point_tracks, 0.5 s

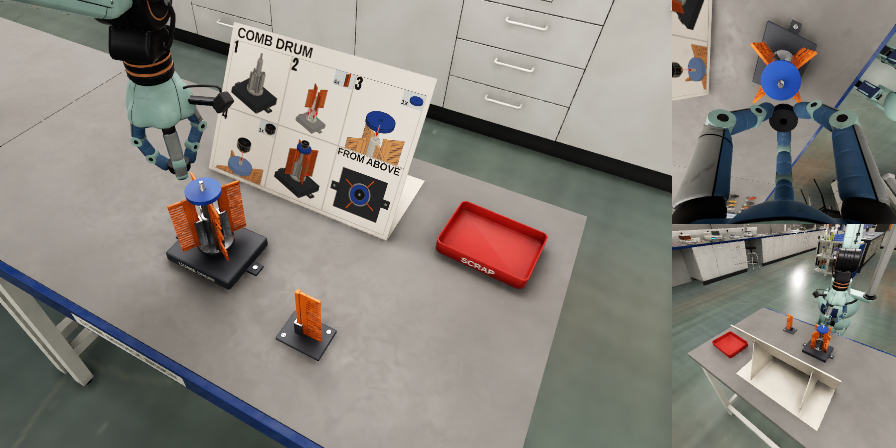R -240 -93 752, -1 68 73, -60 58 -55, 25, tips 0 -21 146, 18 10 146, -17 10 145. Base. Camera 704, 1 -68 -73
0: (156.9, 92.8, 0.664)
1: (188.2, 154.4, 0.764)
2: (165.3, 169.5, 0.739)
3: (0.000, -0.021, 0.146)
4: (0.018, 0.010, 0.146)
5: (-0.017, 0.010, 0.145)
base: (0.000, 0.000, 0.000)

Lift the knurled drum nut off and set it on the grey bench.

0: (65.9, 97.3, 0.666)
1: (107.0, 164.3, 0.756)
2: (86.2, 167.4, 0.751)
3: (0.000, -0.009, 0.140)
4: (0.004, 0.001, 0.139)
5: (-0.004, 0.001, 0.138)
